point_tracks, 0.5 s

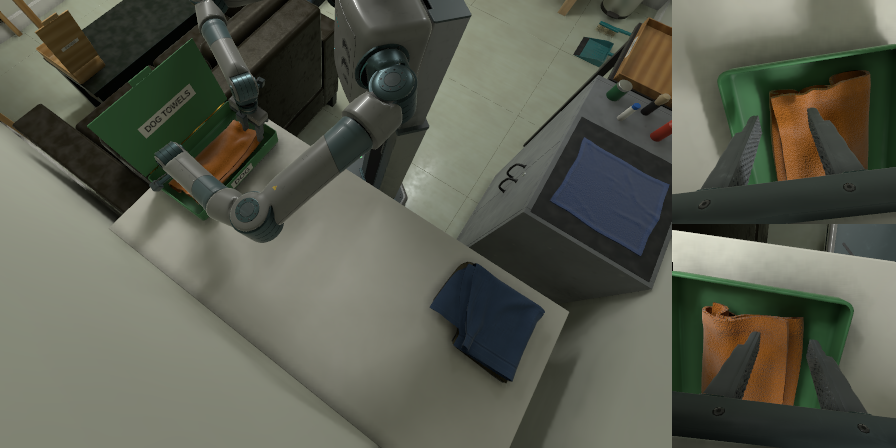R -313 -345 1223, -14 25 96, 80 59 -4, 57. L -483 -115 1134, -14 25 96, -80 -59 4, 57. Base. Camera 1112, 3 -34 -94
0: (248.4, 113.2, 1.108)
1: (243.9, 125.6, 1.225)
2: (260.2, 137.6, 1.222)
10: (186.7, 176.8, 1.019)
11: (188.1, 183.6, 1.136)
12: (205.5, 196.6, 1.133)
base: (0.000, 0.000, 0.000)

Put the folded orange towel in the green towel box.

0: (250.3, 119.7, 1.141)
1: (245.7, 131.3, 1.257)
2: (261.6, 142.9, 1.254)
10: (191.1, 181.2, 1.052)
11: (192.0, 187.4, 1.169)
12: (208.9, 200.0, 1.166)
